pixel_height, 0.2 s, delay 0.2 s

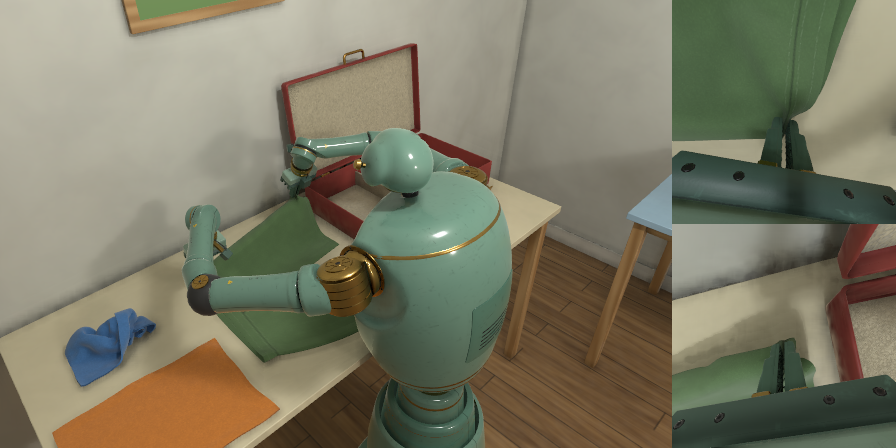R -177 890 1461, -27 91 33, 75 -1 66, 4. L -421 955 1151, -17 97 17, -75 -2 -66, 6. Base. Camera 1037, -2 57 82, 100 4 0

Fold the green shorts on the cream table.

R299183198502500501496 L207264107505500504499 B500500500
